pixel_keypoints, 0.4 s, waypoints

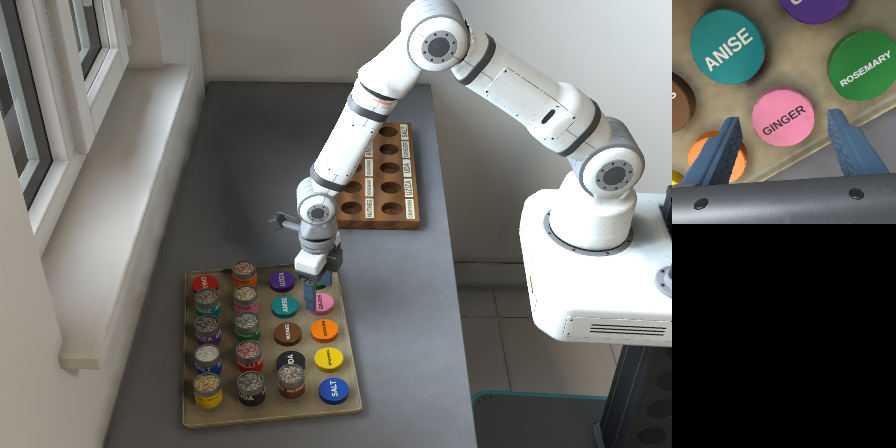R -34 133 1706, 0 78 62, 39 -57 72, 66. Base. Camera 1196, 0 -79 -62

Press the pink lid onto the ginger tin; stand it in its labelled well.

R482543508478624516488602499 B500500500
